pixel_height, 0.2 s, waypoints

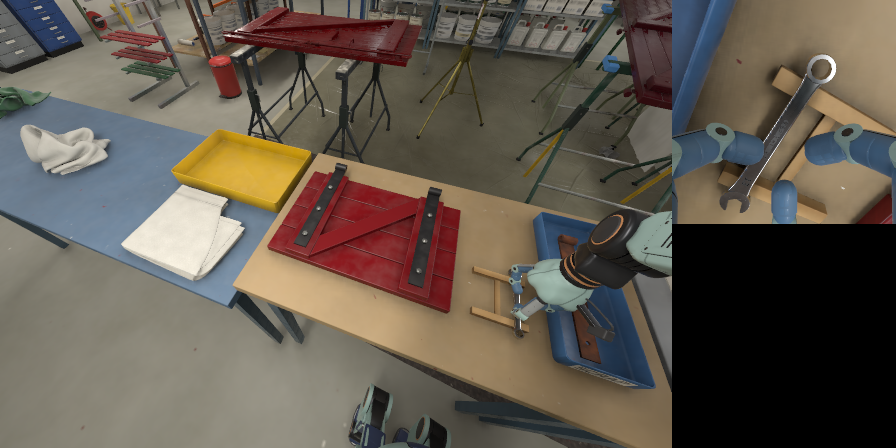R 415 535 170, -1 100 -1, -94 -1 35, 31, tips 0 -23 133, 21 12 132, -20 12 133. Base. Camera 582, 0 81 58, 100 0 0

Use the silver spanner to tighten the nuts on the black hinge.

R521301046500502499499t500501499i500500500m500500500 B500500500
